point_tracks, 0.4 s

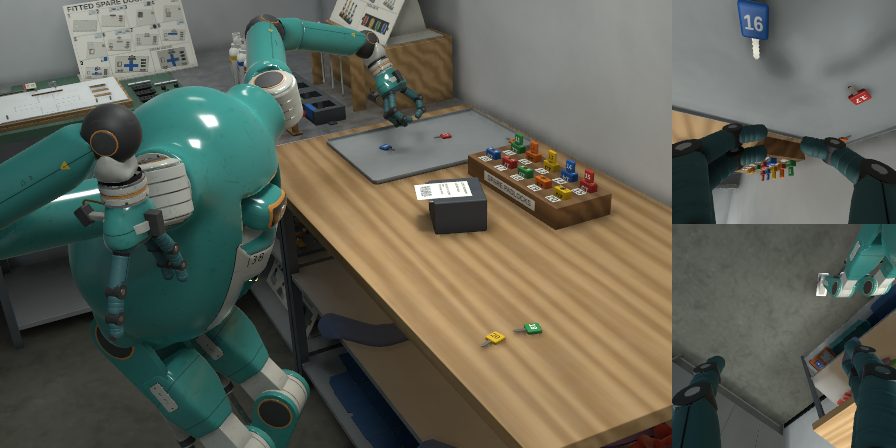R -253 99 1111, 8 89 45, 34 -45 83, 126, tips 0 -75 146, 12 74 147, -12 74 147. L 201 -264 2134, 53 85 -2, 66 -40 64, 31, tips 0 25 130, 12 -24 131, -12 -24 131. Base. Camera 818, -8 -89 -45
0: (128.8, 216.8, 1.057)
1: (115.2, 327.1, 1.050)
2: (173.2, 270.2, 1.171)
3: (0.000, -0.075, 0.146)
4: (0.012, 0.074, 0.147)
5: (-0.012, 0.074, 0.147)
10: (388.3, 80.8, 2.136)
11: (419.2, 117.0, 2.151)
12: (407.3, 123.4, 2.118)
13: (0.000, 0.025, 0.130)
14: (0.012, -0.024, 0.131)
15: (-0.012, -0.024, 0.131)
base: (0.000, 0.000, 0.000)

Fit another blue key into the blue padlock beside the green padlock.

0: (128.9, 217.0, 1.057)
1: (115.2, 327.2, 1.050)
2: (173.3, 270.3, 1.171)
10: (364.8, 96.0, 2.192)
11: (392.5, 133.4, 2.202)
12: (382.4, 136.6, 2.162)
